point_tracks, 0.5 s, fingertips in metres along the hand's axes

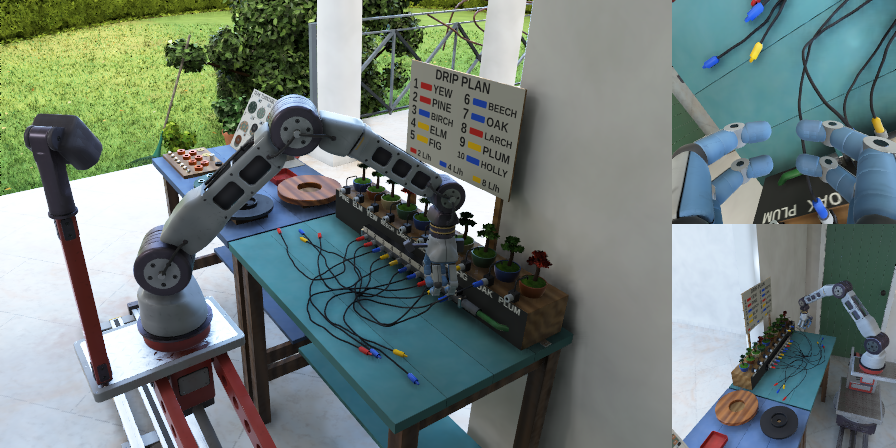R 252 162 1372, 1 93 38, -8 -37 92, 21, tips 18 -18 131, 18 19 131, -18 19 131, -18 -19 131. Base. Camera 915, 0 -89 -46
0: (440.4, 244.6, 1.326)
1: (439.8, 293.2, 1.353)
2: (435.6, 285.2, 1.391)
3 thumb: (0.018, -0.018, 0.131)
4 index: (0.018, 0.019, 0.131)
5 middle: (-0.018, 0.019, 0.131)
6 ring: (-0.018, -0.019, 0.131)
base: (0.000, 0.000, 0.000)

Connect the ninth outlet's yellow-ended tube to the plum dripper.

0: (416.9, 254.8, 1.315)
1: (411.7, 304.6, 1.333)
2: (414.1, 297.4, 1.371)
4 index: (0.018, 0.019, 0.130)
